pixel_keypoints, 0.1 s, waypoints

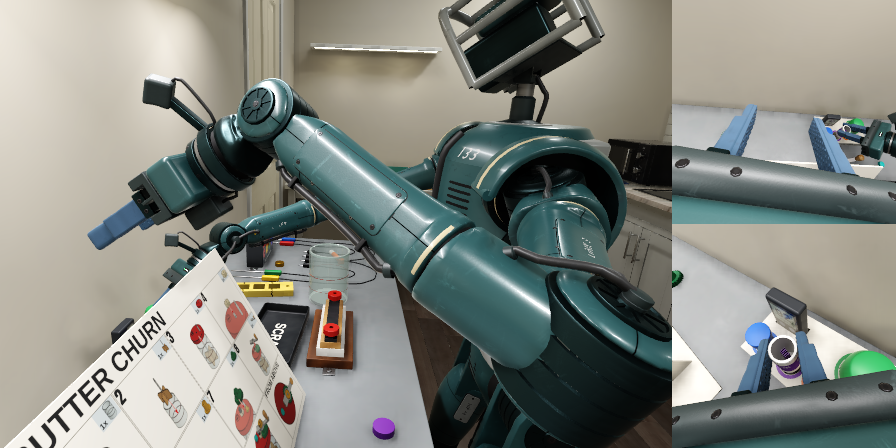R -339 183 789, -56 75 -35, -71 -22 66, 28. L -226 2 453, -83 47 30, 19 -27 95, 61. Base. Camera 499, 4 -96 -28

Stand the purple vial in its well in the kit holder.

R363572500325653503316641498 L373419498315488501265518502 B500500500
